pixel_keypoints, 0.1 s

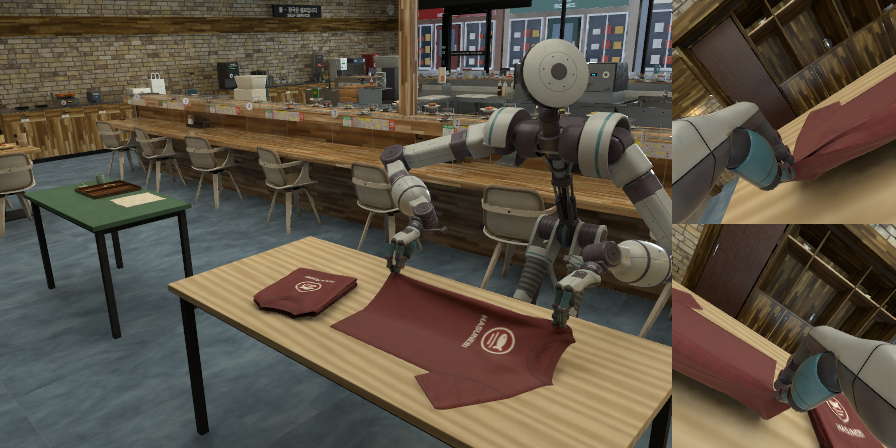R 221 164 2066, -28 96 -1, -66 -20 -73, 0, tips 20 49 153, 29 61 154, 5 60 153. L 652 282 1644, -28 96 -1, 66 20 72, 0, tips 22 -44 154, 31 -64 155, 7 -63 154. Base. Camera 909, -4 -95 -30

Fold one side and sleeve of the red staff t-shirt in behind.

R572522509565569508562568508t506536483i499476487m501491495 L736587511726646511723644511t504459481i497528487m500512493 B500500500
